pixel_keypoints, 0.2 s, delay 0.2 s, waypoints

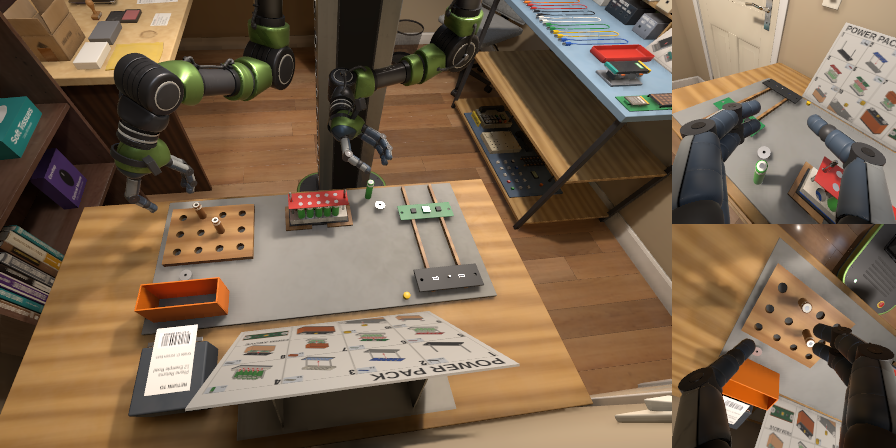R -358 -62 652, -3 55 84, 69 -59 41, 64, tips 0 -41 146, 12 40 147, -12 39 147. L 94 -148 725, 59 79 -16, -74 45 -50, 51, tips 0 35 145, 12 -33 146, -12 -34 146. Base. Camera 688, 3 -55 -84

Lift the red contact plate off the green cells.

R306394500317471502350441498t500500500i500500500m500500500 L500345386524422465533403479t500500500i500500500m500500500 B501499500
